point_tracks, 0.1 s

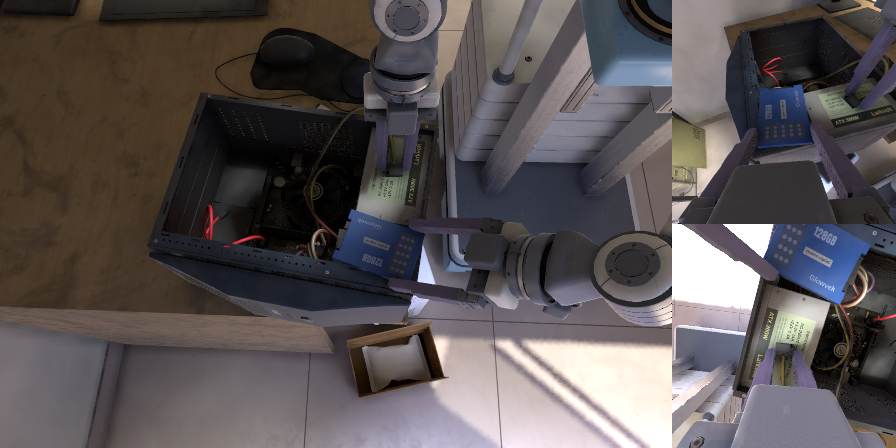R 79 -86 619, 5 50 87, -100 1 5, 22. L 92 38 562, -68 -3 73, 36 -88 30, 69. Camera 728, -5 -34 -94
0: (399.4, 93.8, 0.515)
1: (408.7, 159.3, 0.618)
2: (377.6, 159.8, 0.620)
10: (502.1, 263.6, 0.474)
11: (420.6, 222.1, 0.575)
12: (397.9, 287.5, 0.549)

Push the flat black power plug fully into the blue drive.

0: (393.9, 91.7, 0.504)
1: (397.2, 158.5, 0.607)
2: (381.8, 159.6, 0.608)
10: (501.6, 263.9, 0.475)
11: (419.2, 225.6, 0.574)
12: (398.9, 283.5, 0.551)
